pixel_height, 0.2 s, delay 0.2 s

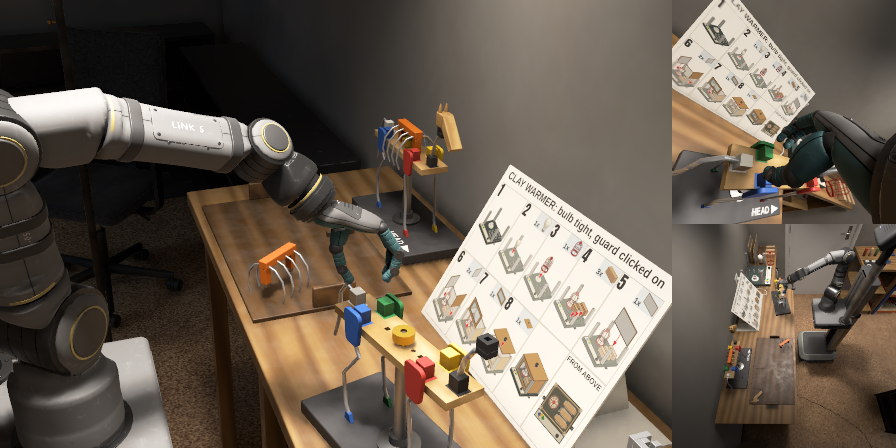R 41 515 903, 15 99 -8, 99 -15 -1, 36, tips 13 15 104, 20 64 105, 5 64 105. Base. Camera 761, 0 44 90, 100 0 0

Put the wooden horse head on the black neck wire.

R366272246500500500501t500500500i500500500m500500500 B515577501
